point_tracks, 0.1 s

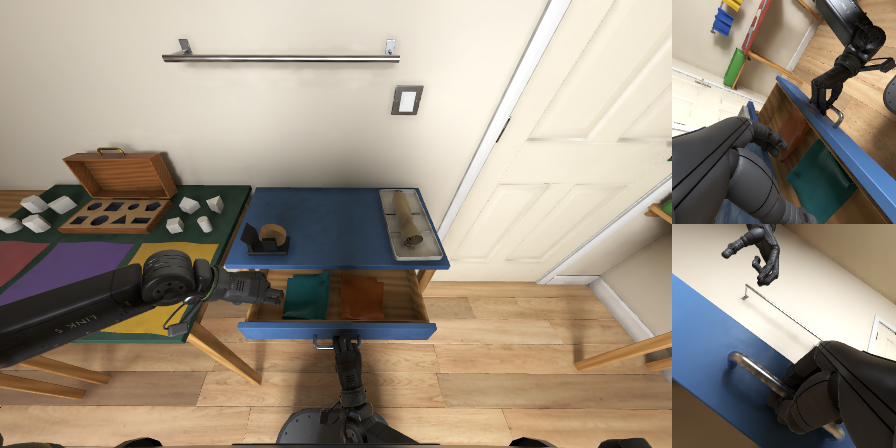R 4 312 614, -18 -45 87, -6 -88 -47, 0, tips 11 37 101, 18 36 102, 3 27 96, -9 37 46, -18 35 43. L -174 174 516, 0 44 90, -100 1 -1, 70, tips 12 2 105, 19 -80 106, 5 -81 106, -8 -34 55, -18 -33 50. Base. Head 0 46. Camera 1385, 0 -69 -72
0: (346.5, 384.2, 0.509)
1: (336.7, 339.2, 0.618)
2: (336.3, 334.6, 0.609)
3: (0.011, 0.037, 0.101)
4: (0.018, 0.036, 0.102)
5: (0.003, 0.027, 0.096)
6: (-0.009, 0.037, 0.046)
7: (-0.018, 0.035, 0.043)
10: (239.8, 289.2, 0.409)
11: (240.1, 298.5, 0.516)
12: (279.1, 298.1, 0.517)
13: (0.012, 0.002, 0.105)
14: (0.019, -0.080, 0.106)
15: (0.005, -0.081, 0.106)
16: (-0.008, -0.034, 0.055)
17: (-0.018, -0.033, 0.050)
base: (0.000, 0.000, 0.000)
head: (-0.001, 0.803)

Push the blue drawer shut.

0: (346.2, 369.4, 0.527)
1: (336.7, 328.0, 0.636)
2: (336.3, 323.3, 0.626)
3: (0.019, 0.070, 0.078)
4: (0.014, 0.023, 0.093)
5: (0.003, 0.023, 0.093)
6: (-0.009, 0.036, 0.047)
7: (-0.018, 0.034, 0.043)
10: (239.9, 289.1, 0.409)
11: (240.1, 298.4, 0.516)
12: (279.1, 298.1, 0.517)
14: (0.019, -0.081, 0.105)
15: (0.005, -0.080, 0.106)
